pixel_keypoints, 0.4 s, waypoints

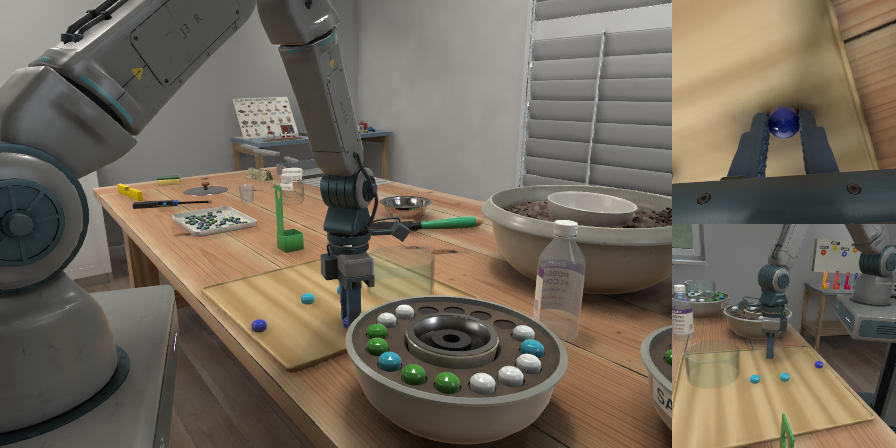R 24 156 837, 3 96 27, 28 25 -93, 24. Camera 398, -2 -96 -27

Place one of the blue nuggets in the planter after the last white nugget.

R524481454523586443527593468
